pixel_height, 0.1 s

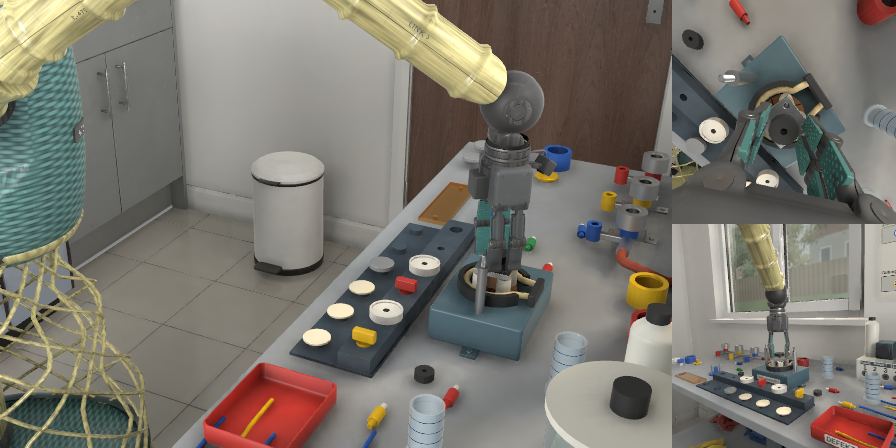R 247 627 1177, 1 100 0, 17 0 -99, 44. Camera 747, 0 45 90, 100 -1 0

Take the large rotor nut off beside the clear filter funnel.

R497250120500556500500
